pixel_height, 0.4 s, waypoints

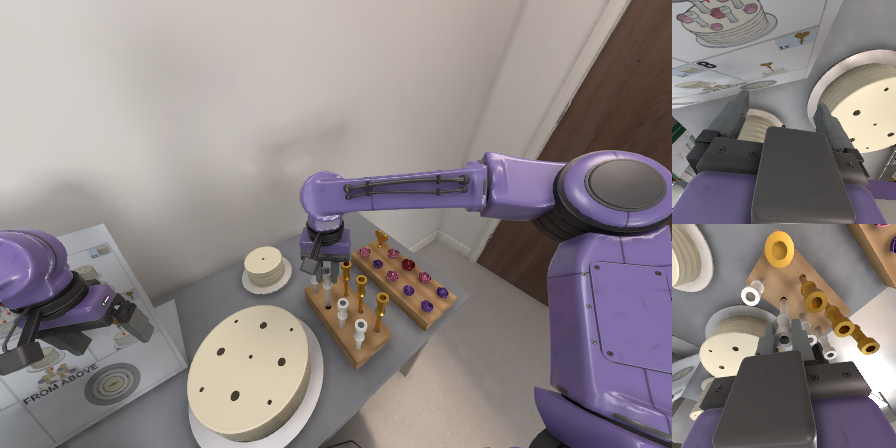R -20 409 318, 0 100 0, 100 0 -6, 24. L -405 420 184, 0 100 0, 98 0 21, 94. Base. Camera 592, 0 63 77, 100 0 0

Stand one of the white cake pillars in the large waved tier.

R302265246500500500477 L113337172
